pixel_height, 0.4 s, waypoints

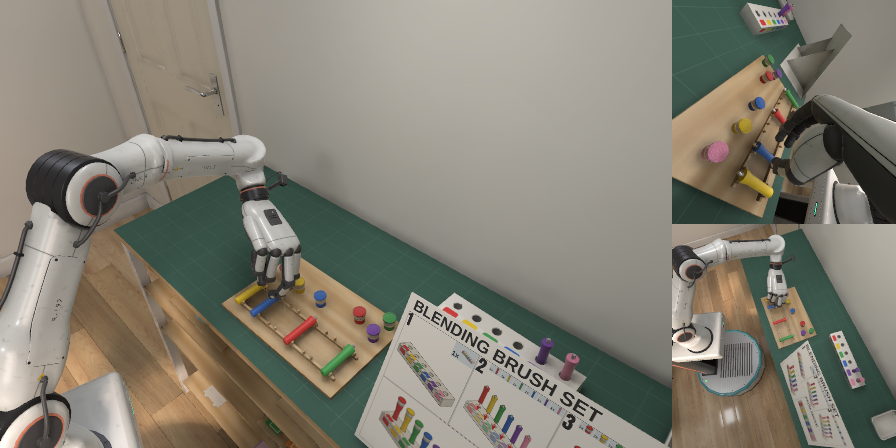R -184 774 773, -26 93 -27, 71 0 -70, 30, tips 21 40 176, 33 92 178, 9 92 177, -14 57 94, -31 55 85. Camera 856, -3 62 79, 100 4 0

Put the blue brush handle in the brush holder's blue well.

R270291055501500500500t500500500m500500500r500500500l500501500
